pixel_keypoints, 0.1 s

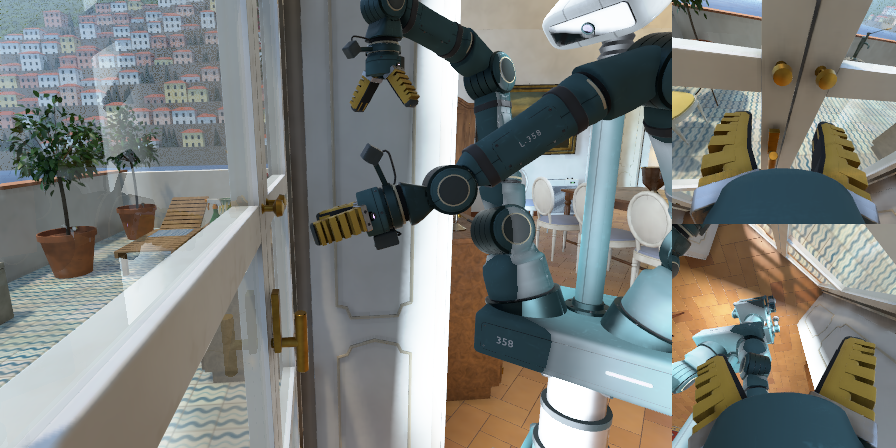R 96 -232 785, 2 98 20, -75 -11 65, 87. L -21 5 592, -95 28 12, 6 -19 98, 61. Camera 1391, -2 -98 -20

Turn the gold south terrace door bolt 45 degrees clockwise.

R547233499569325499525331499 L567528529492543512491564522
